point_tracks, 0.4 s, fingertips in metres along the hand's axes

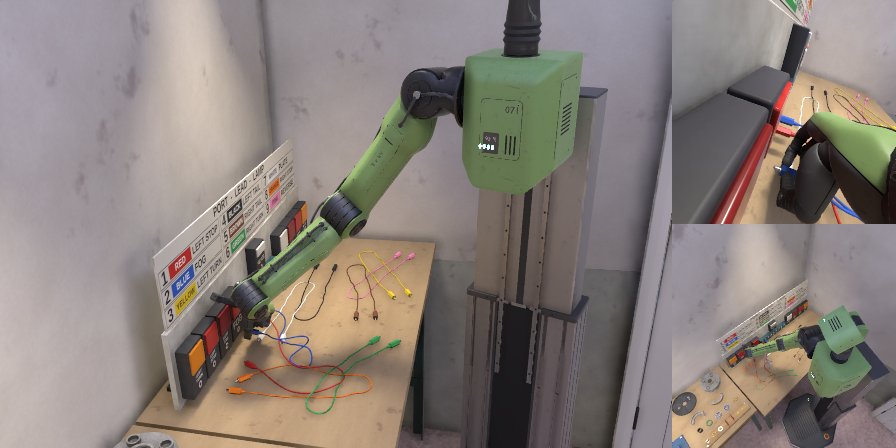R -216 276 1536, -22 83 51, 29 -44 85, 1, tips 13 35 106, 19 57 108, 7 45 63, -10 43 56. Base. Camera 877, -4 -92 -39
0: (256.8, 295.6, 1.474)
1: (247.8, 334.6, 1.527)
2: (251.2, 329.7, 1.545)
3 thumb: (0.013, 0.035, 0.106)
4 index: (0.019, 0.057, 0.108)
5 middle: (0.007, 0.045, 0.063)
6 ring: (-0.010, 0.043, 0.056)
base: (0.000, 0.000, 0.000)

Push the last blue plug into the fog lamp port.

0: (256.0, 295.1, 1.485)
1: (242.9, 333.9, 1.532)
2: (246.1, 329.5, 1.549)
3 thumb: (0.015, 0.043, 0.101)
4 index: (0.021, 0.047, 0.102)
base: (0.000, 0.000, -0.001)
